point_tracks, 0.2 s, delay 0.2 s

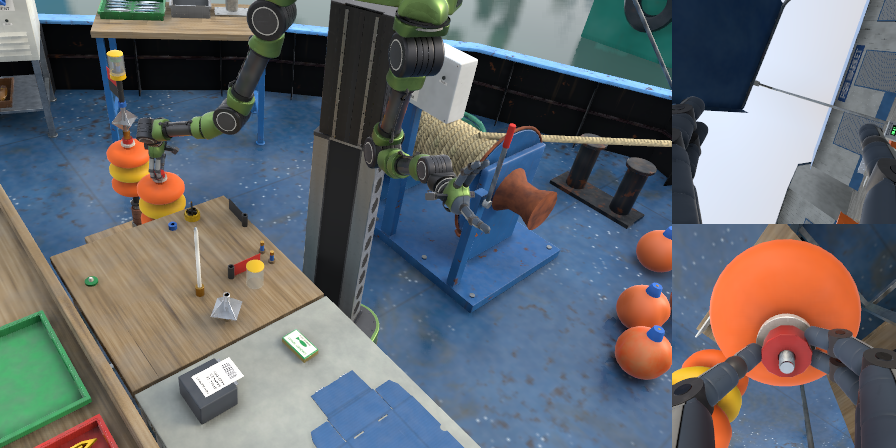R -679 -198 2230, -10 77 63, -6 62 -78, 36, tips 0 -26 144, 12 25 146, -12 28 147. L 335 -63 1324, 30 5 -95, 10 99 9, 126, tips 0 75 145, 12 -74 147, -12 -74 147. Base. Camera 2178, 10 -77 -63
0: (155.7, 144.8, 2.155)
1: (160.8, 167.6, 2.252)
2: (156.5, 175.6, 2.208)
3: (0.000, -0.026, 0.144)
4: (0.012, 0.025, 0.146)
5: (-0.012, 0.028, 0.147)
10: (455.1, 195.0, 1.438)
11: (483.9, 227.0, 1.330)
12: (478.9, 163.4, 1.317)
13: (0.000, 0.075, 0.145)
14: (0.012, -0.074, 0.147)
15: (-0.012, -0.074, 0.147)
base: (0.000, 0.000, 0.000)

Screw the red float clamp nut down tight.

0: (155.5, 144.7, 2.155)
1: (161.3, 166.4, 2.257)
2: (155.6, 176.6, 2.202)
3: (0.000, -0.034, 0.145)
4: (0.012, 0.035, 0.146)
5: (-0.012, 0.034, 0.147)
10: (454.8, 194.9, 1.438)
11: (483.5, 226.9, 1.330)
12: (478.6, 163.2, 1.317)
